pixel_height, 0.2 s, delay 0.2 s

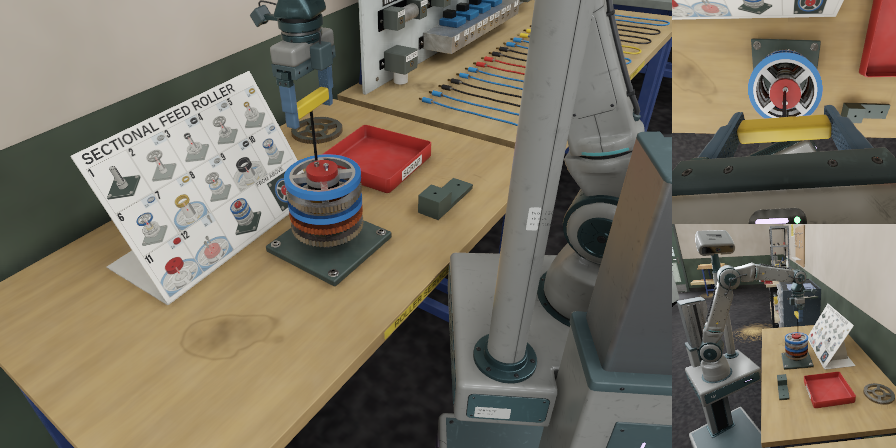R -72 391 864, 0 100 -1, 55 0 84, 89. Base. Camera 682, -4 59 80, 100 7 0

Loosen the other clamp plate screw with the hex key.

R309107291501604500490 B500500500
